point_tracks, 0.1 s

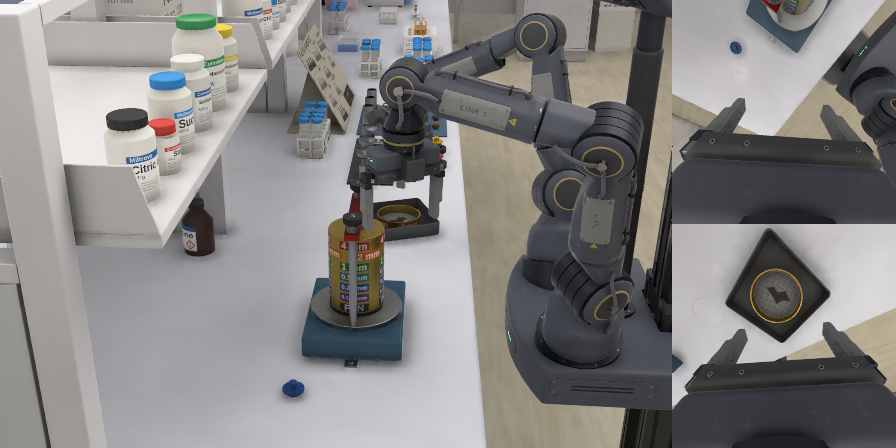R 185 -119 2123, 1 91 43, 51 -37 78, 110. L 107 -13 1432, 1 90 43, 92 -17 35, 110. Base. Camera 937, -1 -90 -43
0: (412.3, 126.8, 2.072)
1: (399.0, 182.8, 2.073)
2: (422.5, 165.2, 2.174)
10: (402.2, 145.8, 1.381)
11: (435.3, 208.2, 1.455)
12: (364.3, 221.6, 1.409)
base: (0.000, 0.000, 0.000)

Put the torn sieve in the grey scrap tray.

done
